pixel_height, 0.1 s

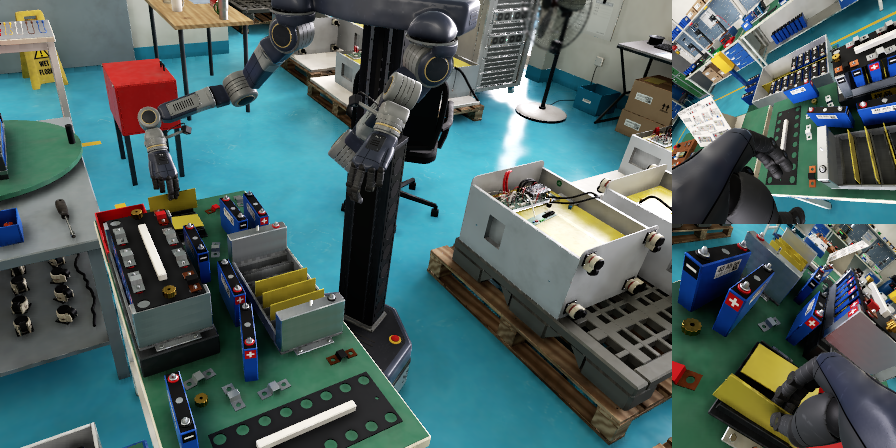R -463 876 1450, 1 100 0, 47 0 -88, 0, tips 15 40 125, 23 54 125, 6 54 126, -10 40 61, -21 40 55. L 95 607 1058, 0 100 0, 53 0 85, 40, tips 15 -19 124, 24 -74 126, 6 -74 125, -10 -40 66, -21 -39 59. Base. Camera 962, 3 55 83, 100 -6 0

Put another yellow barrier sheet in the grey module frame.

R170189104500500500500t501510497i499497499m500495498r500500498l500500499 L362191355500500500501t500500500i500500499m500500501r500500500l500500500 B500500500
